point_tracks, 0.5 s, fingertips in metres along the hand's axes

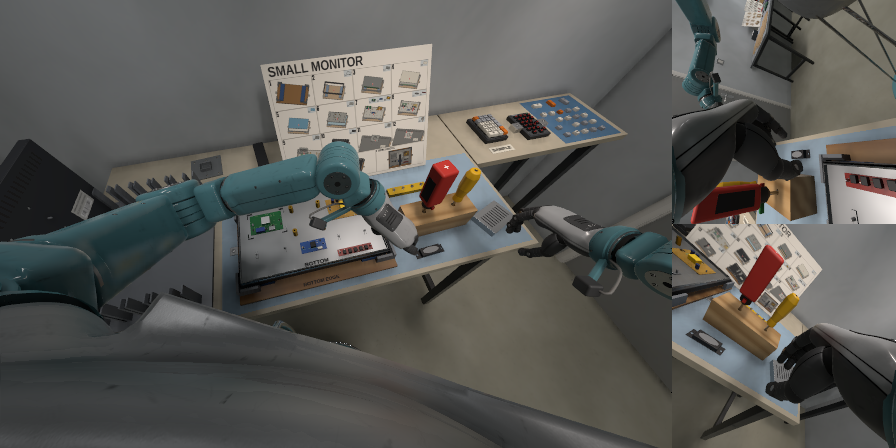R 388 33 496, -3 38 92, -16 -92 37, 34, tips 15 23 125, 21 72 125, 4 71 125. L 128 35 502, 27 27 93, -78 -51 37, 26, tips 15 -20 124, 15 -78 125, 6 -44 74. Base. Head 16 58. Camera 563, 0 -53 -85
0: (573.3, 215.6, 0.385)
1: (524.2, 251.0, 0.486)
2: (512.8, 227.1, 0.506)
3 thumb: (0.015, 0.023, 0.125)
4 index: (0.021, 0.072, 0.125)
5 middle: (0.004, 0.071, 0.125)
10: (392.6, 225.0, 0.391)
11: (385.7, 233.8, 0.510)
12: (404.5, 245.4, 0.493)
13 thumb: (0.015, -0.020, 0.124)
14 index: (0.015, -0.078, 0.125)
15 middle: (0.006, -0.044, 0.074)
base: (0.000, 0.000, 0.000)
head: (0.272, 1.013)

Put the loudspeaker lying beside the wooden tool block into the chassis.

0: (573.4, 215.7, 0.385)
1: (524.2, 251.1, 0.486)
2: (512.8, 227.0, 0.506)
3 thumb: (0.015, 0.022, 0.125)
10: (426.0, 246.5, 0.462)
11: (435.3, 247.8, 0.566)
12: (445.4, 263.9, 0.544)
13 thumb: (0.015, -0.019, 0.124)
14 index: (0.015, -0.076, 0.125)
15 middle: (0.006, -0.044, 0.075)
